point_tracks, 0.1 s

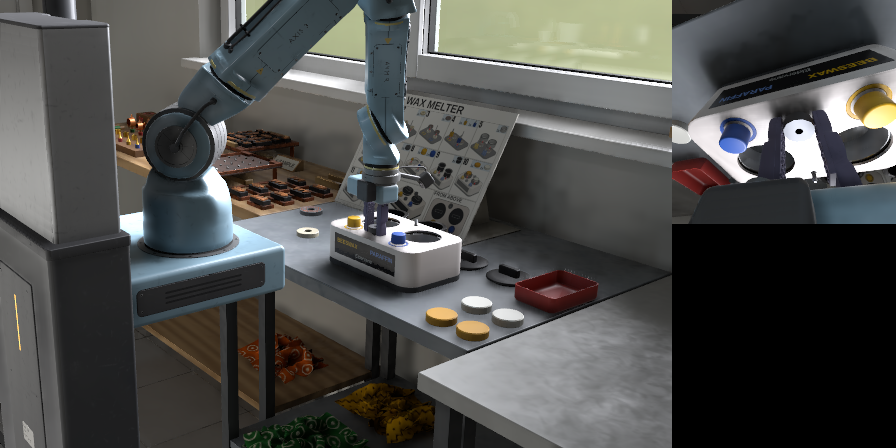R 80 8 1551, -2 96 29, -58 -25 78, 25. Base. Camera 556, 2 -96 -29
0: (380.5, 163.5, 1.517)
1: (386.1, 230.5, 1.534)
2: (370.8, 224.3, 1.569)
base: (0.000, 0.000, 0.000)

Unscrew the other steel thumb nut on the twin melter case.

0: (380.7, 163.0, 1.516)
1: (384.8, 229.2, 1.538)
2: (372.4, 224.4, 1.565)
